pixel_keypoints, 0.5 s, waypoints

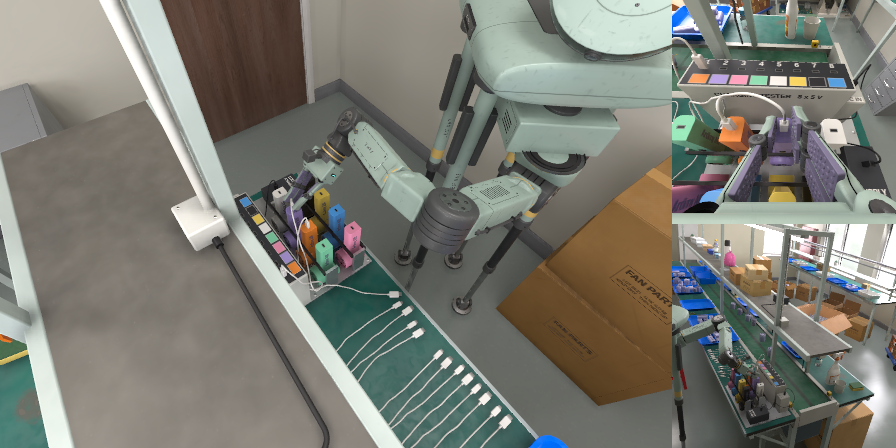R -108 -63 932, -63 73 27, -60 -67 44, 18. Base. Camera 928, 0 -57 -82

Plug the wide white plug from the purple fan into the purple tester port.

R491403494468464493458448497 B501500500
